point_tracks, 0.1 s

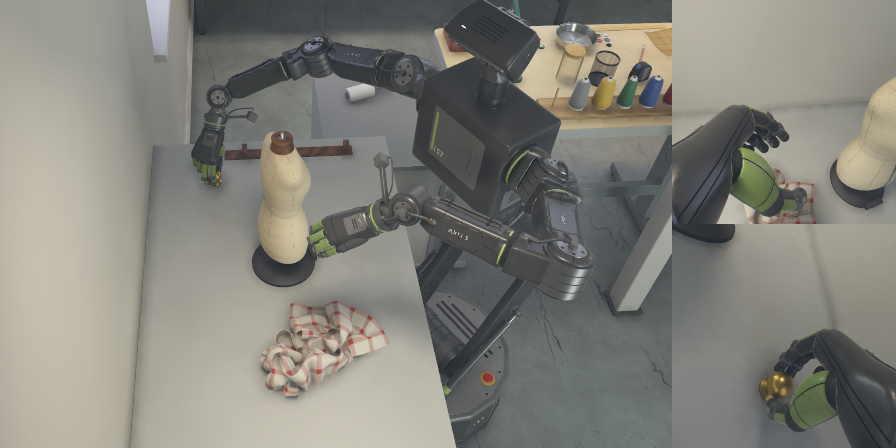R -341 -138 2088, -5 68 73, -28 70 -66, 30, tips 15 24 124, 24 69 125, 6 69 125, -10 40 66, -21 39 60. L -9 15 1534, -24 20 95, 93 -24 29, 59, tips 15 -9 124, 21 -84 126, 4 -84 126, -13 -84 121, -28 -86 109. Base. Camera 1509, 4 -66 -75
0: (210.9, 142.0, 2.000)
1: (217.6, 168.4, 2.105)
2: (210.7, 180.1, 2.071)
3: (0.015, 0.024, 0.124)
4: (0.024, 0.069, 0.125)
5: (0.006, 0.069, 0.125)
6: (-0.010, 0.040, 0.066)
7: (-0.021, 0.039, 0.060)
10: (345.5, 218.2, 1.420)
11: (348.4, 225.6, 1.545)
12: (312.8, 234.9, 1.523)
13: (0.015, -0.009, 0.124)
14: (0.021, -0.084, 0.126)
15: (0.004, -0.084, 0.126)
16: (-0.013, -0.084, 0.121)
17: (-0.028, -0.086, 0.109)
base: (0.000, 0.000, 0.000)

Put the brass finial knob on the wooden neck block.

0: (210.9, 141.9, 2.000)
1: (217.3, 168.8, 2.103)
2: (211.0, 179.5, 2.073)
3: (0.015, 0.029, 0.123)
4: (0.023, 0.066, 0.125)
5: (0.006, 0.066, 0.125)
6: (-0.010, 0.041, 0.066)
7: (-0.021, 0.039, 0.059)
10: (345.4, 218.2, 1.420)
11: (348.4, 225.5, 1.546)
12: (312.7, 234.9, 1.523)
14: (0.021, -0.083, 0.126)
15: (0.004, -0.084, 0.125)
16: (-0.013, -0.083, 0.121)
